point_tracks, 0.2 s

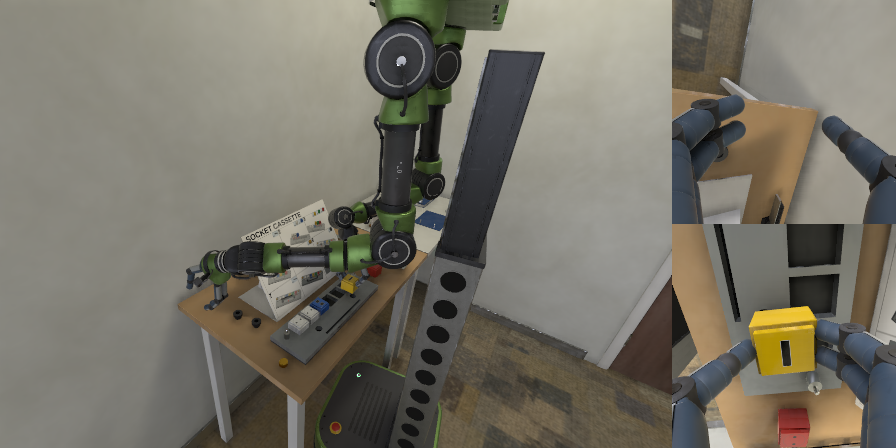R 53 198 1116, -10 87 48, -83 -34 44, 43, tips 0 -29 144, 12 31 146, -12 31 146. L -383 199 886, -55 71 44, -76 -64 8, 62, tips 0 40 145, 12 -39 146, -12 -39 147. Base. Camera 1568, 6 -89 -46
0: (354.3, 250.9, 1.058)
1: (357.5, 282.4, 1.102)
2: (342.4, 275.0, 1.131)
3: (0.000, -0.029, 0.144)
4: (0.012, 0.031, 0.146)
5: (-0.012, 0.031, 0.146)
10: (216.0, 265.8, 0.834)
11: (189.3, 283.8, 0.890)
12: (210.2, 302.9, 0.883)
13: (0.000, 0.040, 0.145)
14: (0.012, -0.039, 0.146)
15: (-0.012, -0.039, 0.147)
base: (0.000, 0.000, 0.000)

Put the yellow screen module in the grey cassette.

0: (338.8, 255.2, 1.027)
1: (340.7, 286.6, 1.074)
2: (329.2, 280.4, 1.096)
3: (0.000, 0.001, 0.133)
4: (0.012, 0.005, 0.138)
5: (-0.012, 0.005, 0.138)
14: (0.012, -0.040, 0.146)
15: (-0.012, -0.040, 0.147)
